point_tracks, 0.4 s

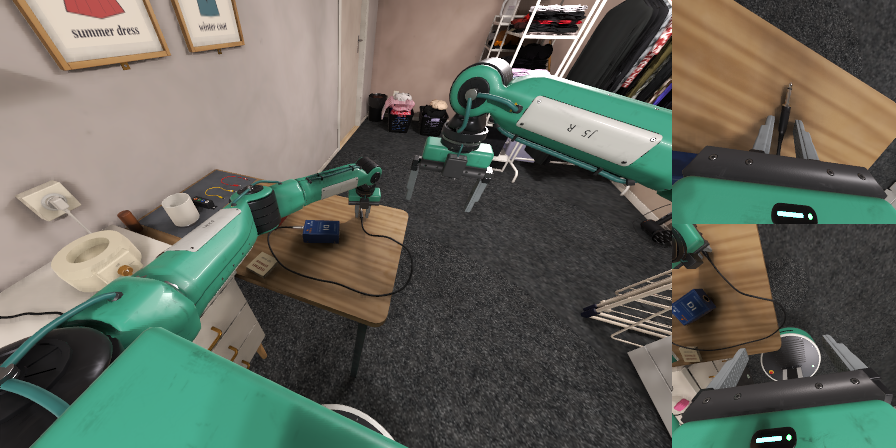R 220 -54 482, 0 73 68, 94 24 -26, 110. L 102 -39 881, 1 62 78, 100 3 -3, 28. Camera 590, 0 -73 -68
0: (457.9, 143.7, 0.401)
1: (406.4, 191.9, 0.499)
2: (470.2, 204.6, 0.465)
10: (363.6, 190.5, 0.787)
11: (367.1, 213.2, 0.880)
12: (354.7, 212.9, 0.882)

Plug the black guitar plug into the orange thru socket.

0: (457.8, 143.8, 0.401)
1: (406.4, 191.9, 0.499)
2: (470.2, 204.6, 0.465)
10: (363.3, 192.0, 0.792)
11: (366.7, 214.3, 0.885)
12: (354.4, 214.0, 0.887)
